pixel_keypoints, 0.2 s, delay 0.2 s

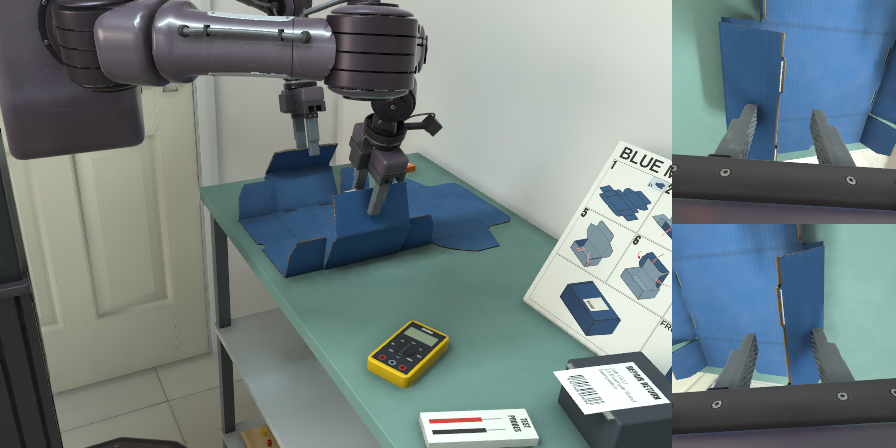R 53 -48 1146, -17 72 67, 42 67 -61, 50. L -57 -152 1335, 10 97 21, 44 15 -88, 50. Base. Camera 1470, 4 -89 -46

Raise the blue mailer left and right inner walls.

R559364459537445454558476450 L457271515466362530453354523 B500500500
